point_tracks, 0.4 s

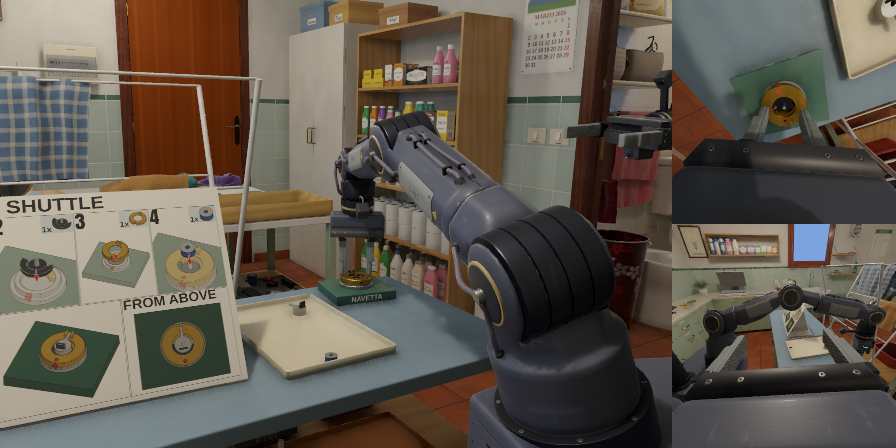R 430 -145 923, -94 12 -33, -35 -25 90, 110. L 43 94 1200, -1 97 23, -100 -2 0, 44. Base. Camera 385, 1 -98 -20
0: (651.0, 130.0, 0.963)
1: (628.5, 139.8, 0.865)
2: (567.7, 130.8, 0.982)
10: (356.3, 212.2, 1.172)
11: (340.0, 266.7, 1.200)
12: (369.9, 267.2, 1.200)
base: (0.000, 0.000, 0.000)

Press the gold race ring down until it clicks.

0: (651.0, 130.0, 0.963)
1: (628.4, 139.8, 0.865)
2: (567.6, 130.8, 0.982)
10: (356.3, 215.5, 1.174)
11: (340.1, 269.8, 1.202)
12: (369.9, 270.3, 1.201)
